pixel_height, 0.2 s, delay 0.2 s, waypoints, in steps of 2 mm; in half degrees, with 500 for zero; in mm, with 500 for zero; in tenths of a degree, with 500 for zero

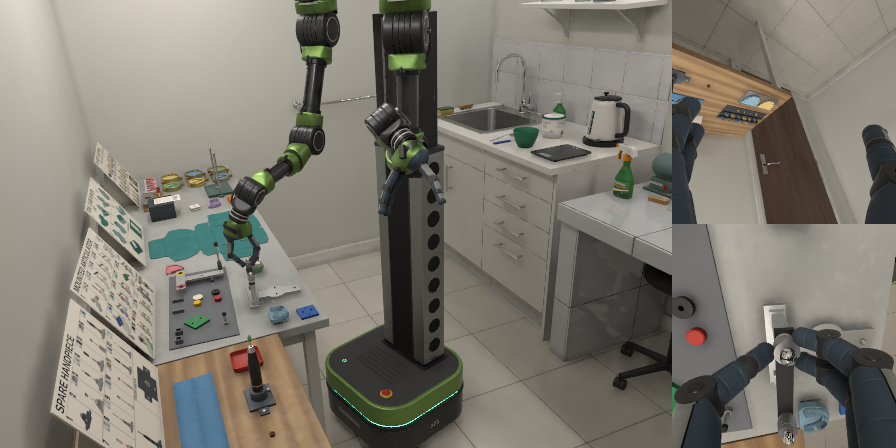R -350 789 1565, 11 99 3, 95 -11 30, 14, tips 0 -16 146, 12 15 147, -12 15 147. L 138 475 1174, -6 79 -61, 82 -31 -48, 126, tips 0 75 145, 12 -74 147, -12 -74 147. Base. Camera 1705, -3 40 92, 100 8 0

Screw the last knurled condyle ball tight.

R246260458501623501486t500513494i500490496m500489496 L411203615i500500500m500500500 B500500499
